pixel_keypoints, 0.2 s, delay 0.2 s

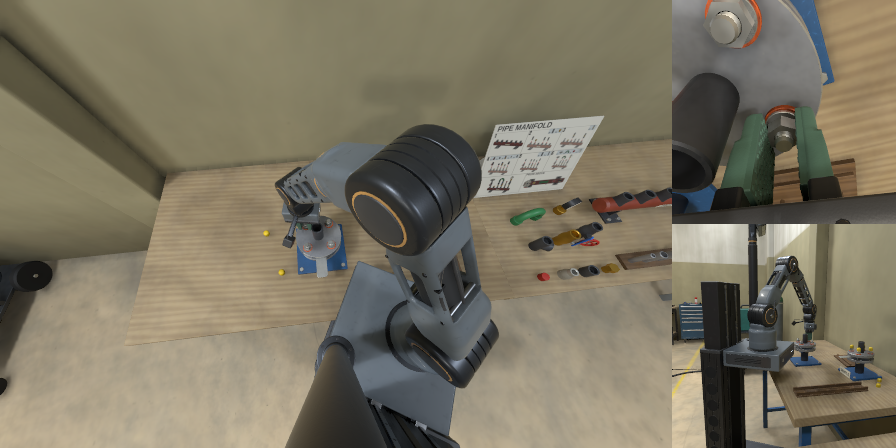R -93 -3 682, 0 43 90, -100 -6 3, 18. Base. Head 22 65. Camera 1589, 0 -42 -91

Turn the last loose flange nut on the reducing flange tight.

R463467500471500497467494503 B500500500
